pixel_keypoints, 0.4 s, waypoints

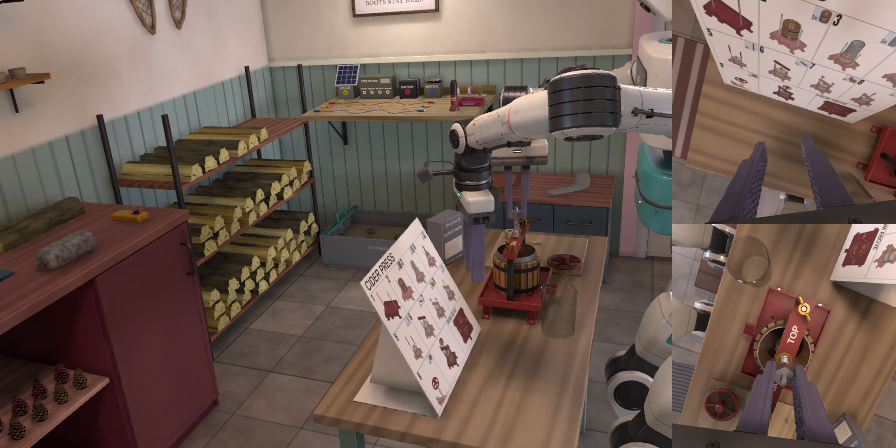R 414 -27 1520, 10 93 36, -97 1 23, 20. L 261 86 1250, 9 93 37, -2 -36 93, 41. Base. Camera 1445, -9 -93 -36

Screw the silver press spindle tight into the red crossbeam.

R678406500690481499666481501 L634478500633557500640577500 B500500500
